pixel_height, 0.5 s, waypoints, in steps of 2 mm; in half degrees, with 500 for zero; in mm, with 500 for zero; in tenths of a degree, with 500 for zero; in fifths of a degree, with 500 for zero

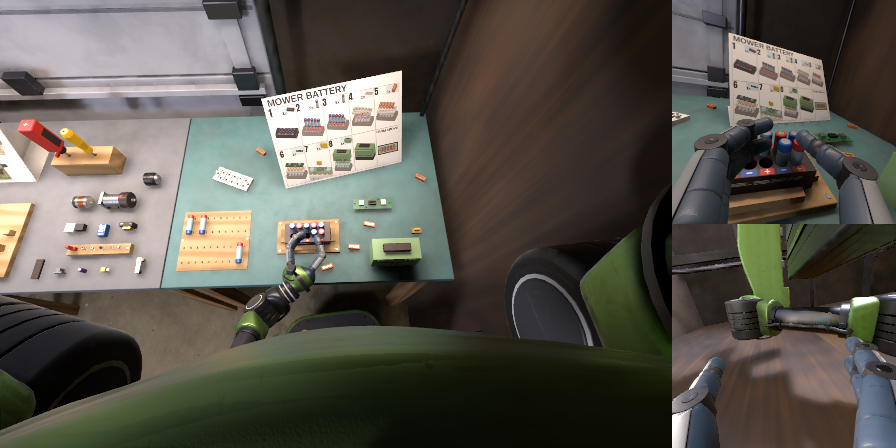R 229 519 -60, 3 -99 -13, 9 13 -99, 126, tips 0 -75 146, 12 74 147, -12 74 147. L -78 831 287, 22 0 98, 97 -7 -21, 25, tips 0 22 145, 12 -20 147, -12 -20 147. Base. Head -7 68. Camera 1794, 0 93 37, 100 0 0

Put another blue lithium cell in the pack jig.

R487388638500500500500t500500500i500500500m500500500 L294221490469507502501t500500500i500500500m500500500 B500500500 E500500
